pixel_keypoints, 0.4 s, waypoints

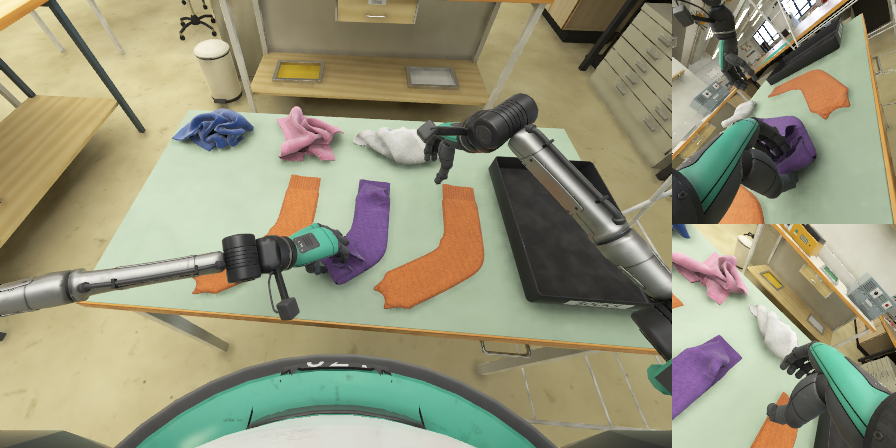R 218 -127 620, 0 54 84, -7 -84 54, 54, tips 15 12 124, 21 81 126, 4 81 125, -13 82 122, -28 84 109. L -8 83 600, 22 41 88, -82 58 -6, 29, tips 15 -24 124, 21 -68 126, 4 -68 126, -12 -70 122, -28 -71 109. Base. Head 0 54. Camera 1370, 0 -54 -84

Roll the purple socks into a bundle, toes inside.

R616344500t500499500i500501500m499500500r500500500l500500500 L482525507491561507504547505t500494500i500508499m500509499r500508500l500508500 B500500500
